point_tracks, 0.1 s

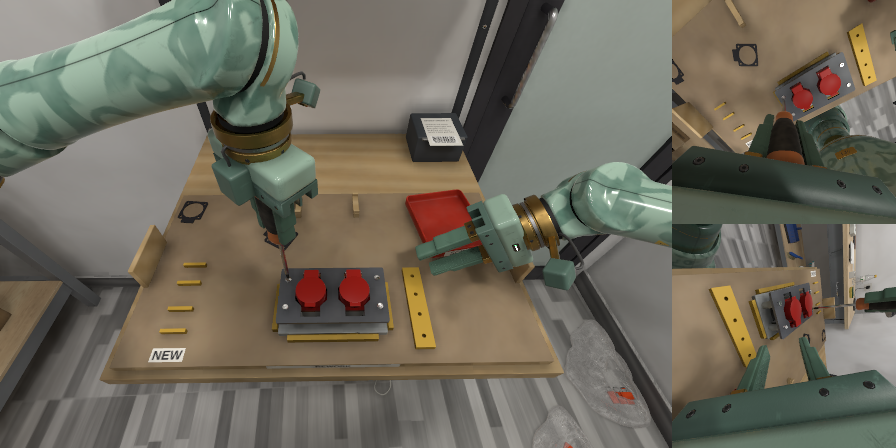R 141 52 451, -82 38 43, -57 -52 -64, 42. L -75 1 383, -1 65 76, 73 52 -44, 29. Base. Head 0 50. Camera 500, 0 -64 -77
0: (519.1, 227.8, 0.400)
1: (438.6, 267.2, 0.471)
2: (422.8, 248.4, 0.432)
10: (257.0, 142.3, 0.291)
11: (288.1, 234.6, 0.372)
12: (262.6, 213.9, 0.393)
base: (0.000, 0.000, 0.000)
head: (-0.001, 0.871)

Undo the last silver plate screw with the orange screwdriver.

0: (519.3, 227.8, 0.400)
1: (438.7, 267.3, 0.471)
2: (423.0, 248.4, 0.432)
10: (257.8, 145.9, 0.293)
11: (277.1, 232.0, 0.379)
12: (273.9, 220.3, 0.391)
